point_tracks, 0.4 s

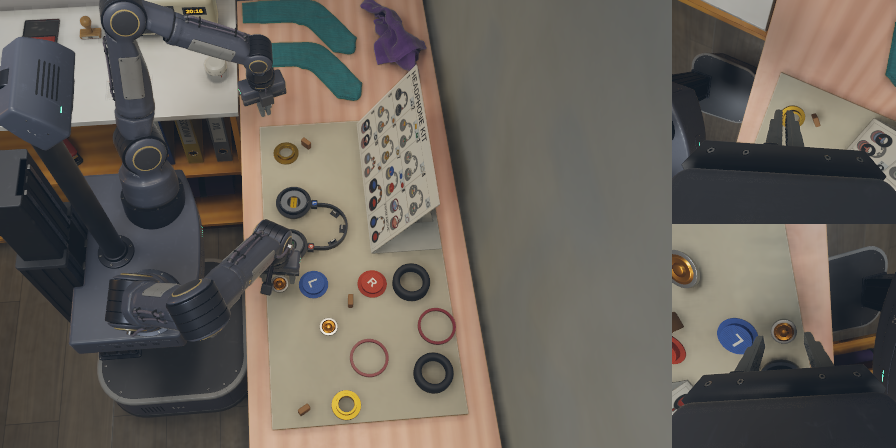R -140 131 1770, -1 45 90, -100 -6 2, 57. L -184 -294 1891, -1 45 89, 93 -33 18, 4. Base. Camera 1706, 1 -45 -90
0: (274.1, 256.8, 1.663)
1: (293.2, 277.8, 1.769)
2: (261.7, 275.8, 1.771)
10: (260.3, 80.7, 1.784)
11: (268.4, 108.1, 1.893)
12: (259.6, 110.9, 1.889)
base: (0.000, 0.000, 0.000)

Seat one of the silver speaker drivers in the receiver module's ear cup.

0: (274.6, 259.3, 1.678)
1: (293.4, 279.9, 1.785)
2: (262.2, 277.9, 1.786)
10: (260.1, 80.7, 1.783)
11: (268.8, 108.0, 1.893)
12: (258.9, 111.1, 1.888)
